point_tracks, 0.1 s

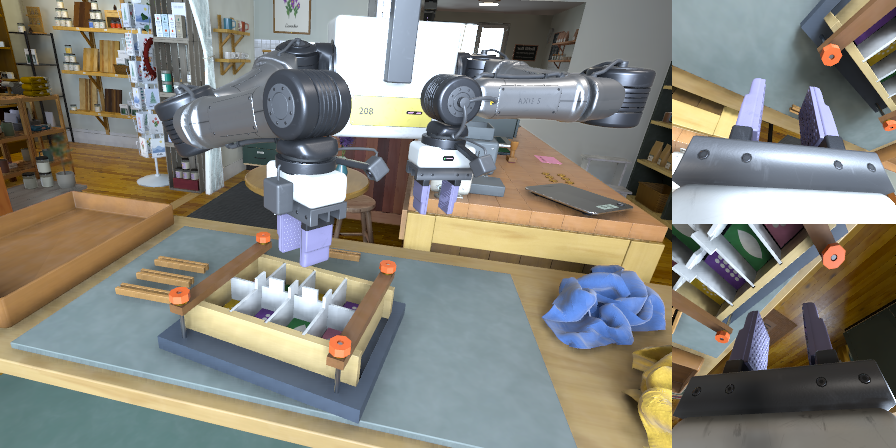R -41 29 498, -6 92 39, 64 34 -69, 36. L 167 -34 678, -6 92 39, -98 2 -19, 36. Base. Camera 454, 6 -92 -39
0: (305.1, 151.7, 0.451)
1: (290.1, 237.5, 0.518)
2: (316.0, 254.4, 0.479)
10: (443.5, 132.7, 0.631)
11: (416.6, 203.3, 0.673)
12: (447.4, 203.0, 0.683)
base: (0.000, 0.000, 0.000)

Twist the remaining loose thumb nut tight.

done
